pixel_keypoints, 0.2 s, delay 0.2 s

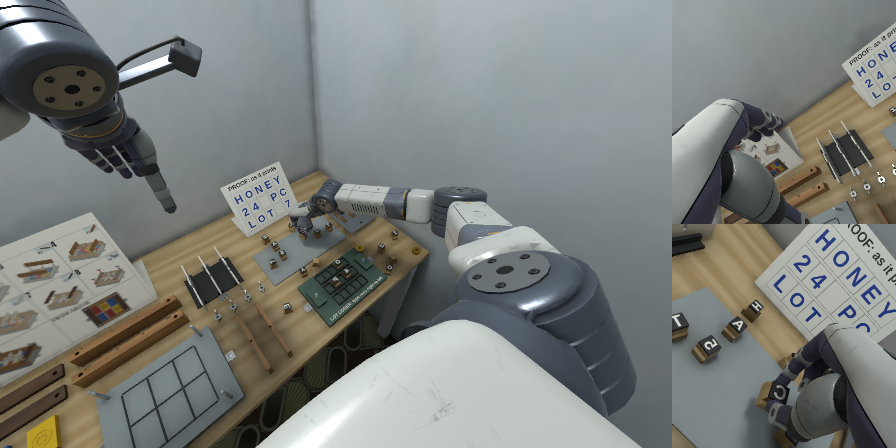R -112 24 874, 0 68 74, -84 -41 37, 5, tips 15 32 124, 16 60 125, 7 44 72, -10 40 63, -21 39 57. L -270 -60 388, 0 68 74, 65 56 -51, 96, tips 15 12 123, 21 -106 124, 4 -106 125, -13 -107 122, -28 -104 102. Camera 1595, 0 -68 -74

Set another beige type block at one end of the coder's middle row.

R474499424479539433475536430t501513496i502488496m500500495r500500495l501501498 L268318500
